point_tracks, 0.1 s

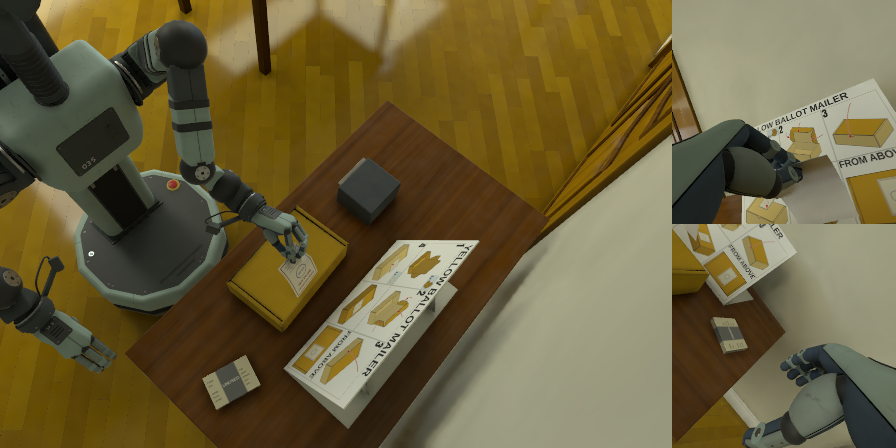R -450 225 937, 5 47 88, 81 50 -31, 69, tips 13 -1 105, 18 80 105, 3 80 105, -10 80 102. L -90 68 1034, 36 86 35, -83 12 55, 0, tips 13 -36 104, 19 -41 105, 3 -48 103, -10 -47 101. Base. Camera 1184, 7 -39 -92
0: (59.5, 325.3, 0.831)
1: (78.1, 330.2, 0.951)
2: (109.8, 357.8, 0.923)
3: (0.013, -0.001, 0.105)
4: (0.018, 0.080, 0.105)
5: (0.003, 0.080, 0.105)
6: (-0.010, 0.080, 0.102)
10: (267.5, 205.1, 0.991)
11: (287.7, 256.6, 1.039)
12: (295.3, 255.7, 1.028)
13: (0.013, -0.036, 0.104)
14: (0.019, -0.041, 0.105)
15: (0.003, -0.048, 0.103)
16: (-0.010, -0.047, 0.101)
base: (0.000, 0.000, 0.000)

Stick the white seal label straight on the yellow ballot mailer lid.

0: (59.3, 325.8, 0.831)
1: (77.9, 330.6, 0.951)
2: (109.5, 358.1, 0.923)
6: (-0.010, 0.081, 0.102)
10: (266.9, 205.7, 0.993)
11: (287.1, 257.1, 1.041)
12: (294.6, 256.3, 1.030)
13: (0.019, -0.054, 0.095)
14: (0.016, -0.026, 0.098)
15: (0.003, -0.045, 0.101)
